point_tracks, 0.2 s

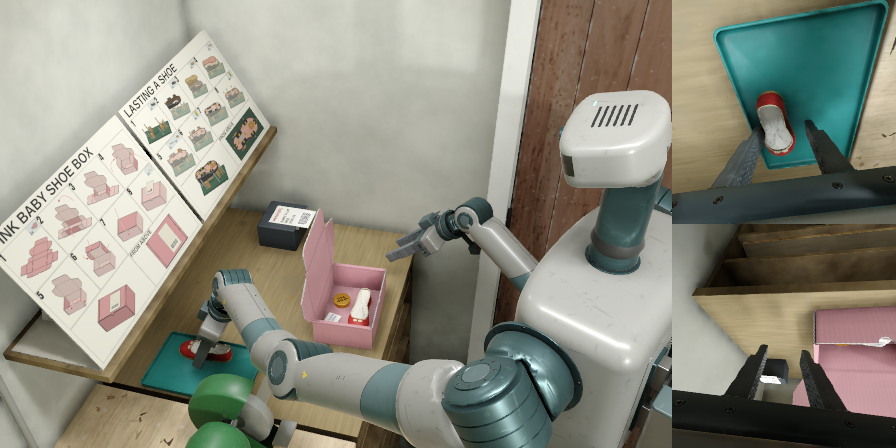R 155 65 1779, -61 33 72, -49 56 -67, 50. L -308 298 1644, -35 65 67, -28 61 -74, 64. Base. Camera 2159, -4 -78 -63
0: (429.5, 233.5, 1.692)
1: (402.0, 240.5, 1.802)
2: (390.0, 256.6, 1.756)
10: (216.2, 321.6, 1.564)
11: (196.2, 363.6, 1.613)
12: (211.3, 336.9, 1.676)
base: (0.000, 0.000, 0.000)

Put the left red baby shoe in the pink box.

0: (429.6, 233.6, 1.692)
1: (402.1, 240.5, 1.802)
2: (390.1, 256.6, 1.755)
10: (216.5, 321.3, 1.563)
11: (196.5, 363.4, 1.613)
12: (211.6, 336.7, 1.675)
